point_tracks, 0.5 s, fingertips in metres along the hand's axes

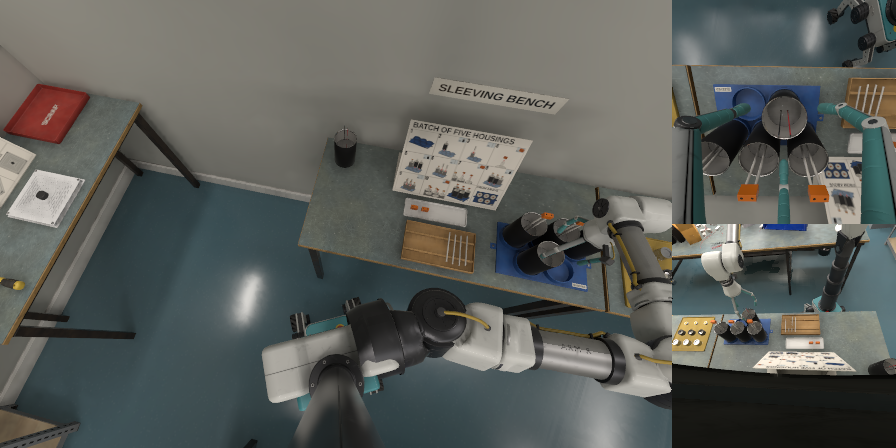R 717 81 986, 1 36 93, -75 -62 24, 115, tips 0 -64 199, 56 32 200, -56 32 200. Base. Camera 1158, -1 -36 -93
0: (588.9, 236.8, 0.874)
1: (580.3, 262.4, 0.970)
2: (541.1, 235.2, 1.003)
3 thumb: (0.000, -0.064, 0.199)
4 index: (0.056, 0.032, 0.200)
5 middle: (-0.056, 0.032, 0.200)
base: (0.000, 0.000, 0.000)

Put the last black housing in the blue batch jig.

0: (577.9, 209.2, 0.820)
1: (570.9, 238.4, 0.917)
2: (527.9, 212.8, 0.947)
